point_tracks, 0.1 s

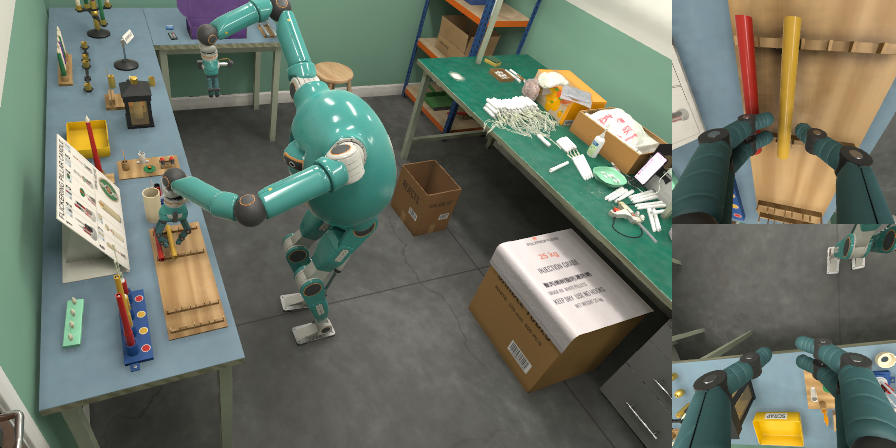R -478 -520 1903, -10 63 77, 25 77 -59, 26, tips 0 -22 145, 12 21 146, -12 21 146. L -546 57 1625, -21 83 51, 89 -6 45, 23, tips 0 21 145, 12 -19 147, -12 -20 147. Base. Camera 1260, 14 -72 -67
0: (209.3, 62.5, 1.811)
1: (211.8, 86.0, 1.917)
2: (212.9, 93.1, 1.890)
3: (0.000, -0.022, 0.145)
4: (0.012, 0.021, 0.146)
5: (-0.012, 0.021, 0.146)
10: (172.4, 209.6, 1.563)
11: (177.8, 239.7, 1.634)
12: (164.3, 240.6, 1.615)
13: (0.000, 0.021, 0.145)
14: (0.012, -0.019, 0.147)
15: (-0.012, -0.020, 0.147)
base: (0.000, 0.000, 0.000)

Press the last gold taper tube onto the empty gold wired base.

0: (209.4, 62.4, 1.811)
1: (211.8, 86.0, 1.917)
2: (212.9, 93.1, 1.890)
10: (172.6, 212.3, 1.570)
11: (177.9, 242.1, 1.641)
12: (164.4, 243.1, 1.622)
